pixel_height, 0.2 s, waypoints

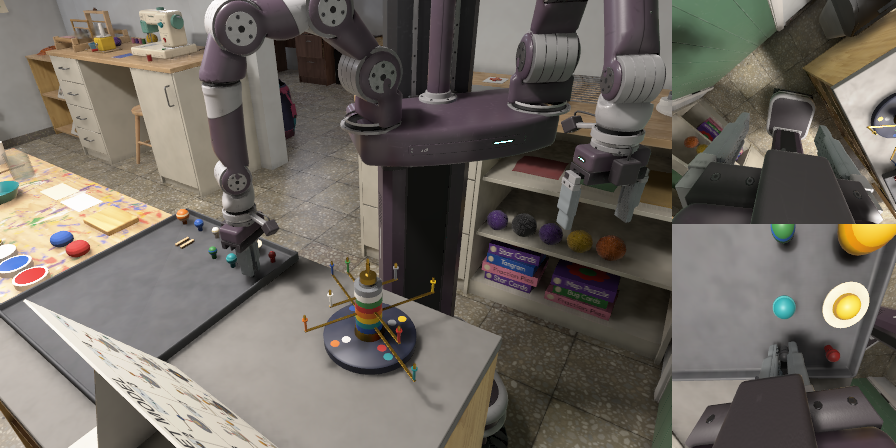R -224 593 819, 0 100 0, 45 0 89, 14. L 408 403 657, 0 100 0, -99 0 -14, 94. Base. Camera 621, -3 51 86, 100 6 0

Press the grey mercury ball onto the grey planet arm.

R249264036500500500486 L594215218500500500500
